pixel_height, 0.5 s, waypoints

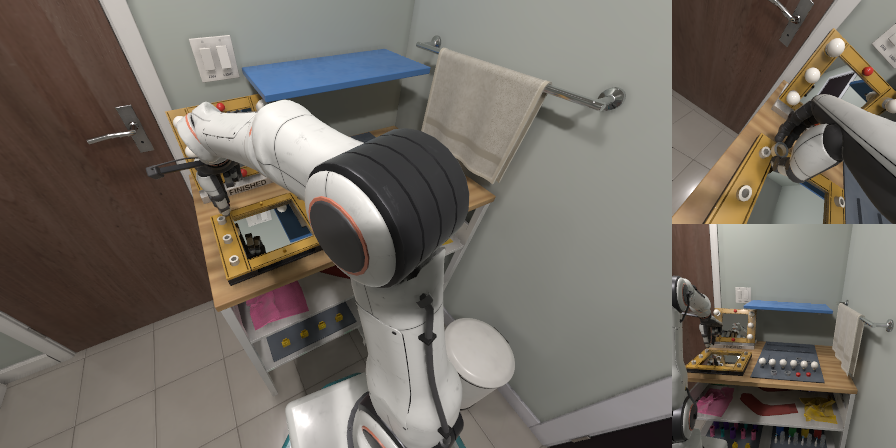R -310 492 567, 1 100 -1, -50 2 87, 26, tips 22 43 177, 34 90 178, 9 91 178, -14 60 80, -31 59 72. Base. Head -20 45. Camera 584, 0 71 71, 100 0 0

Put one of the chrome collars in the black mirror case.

R221205089501499501485t499508498i499497499m500496498r500500500l501500500 B500500500 E500500
